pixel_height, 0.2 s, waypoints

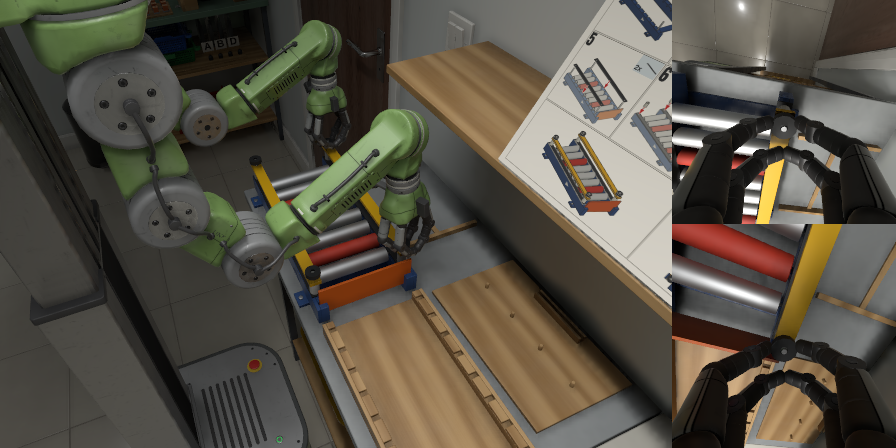R 110 689 674, 11 99 -2, 73 -6 68, 23, tips 18 -19 146, 18 20 146, -18 6 142, -18 -5 142. L -46 689 1044, 4 100 -6, 85 0 52, 20, tips 20 18 146, 18 -18 146, -18 -5 141, -18 5 141. Base. Camera 799, -3 68 73, 100 5 0

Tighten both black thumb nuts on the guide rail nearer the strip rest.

R408244109500509500484t501517493i498477491m500491496r500509496 L329142110500508500485t499481492i502528487m500513493r500487493 B500500500
